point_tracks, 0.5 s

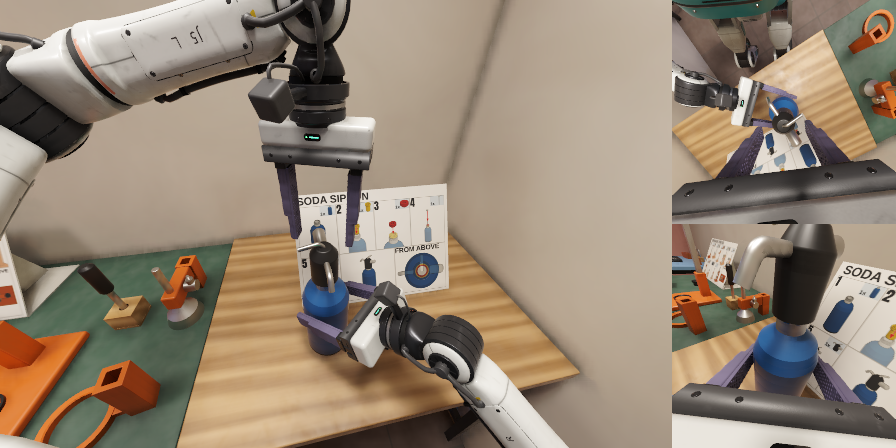R -31 164 474, -70 1 71, 62 -47 63, 93. L -21 14 353, 0 81 59, -98 -13 17, 76. Base. Camera 542, 0 -80 -60
0: (365.8, 316.2, 0.389)
1: (301.1, 320.0, 0.439)
2: (337.0, 283.2, 0.510)
10: (318.4, 157.0, 0.282)
11: (292.7, 227.7, 0.361)
12: (351.8, 235.9, 0.345)
base: (0.000, 0.000, 0.000)

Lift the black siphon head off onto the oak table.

0: (366.0, 316.8, 0.391)
1: (303.5, 319.0, 0.444)
2: (335.9, 285.5, 0.508)
10: (320.9, 207.1, 0.326)
11: (309.1, 259.9, 0.406)
12: (337.7, 269.2, 0.388)
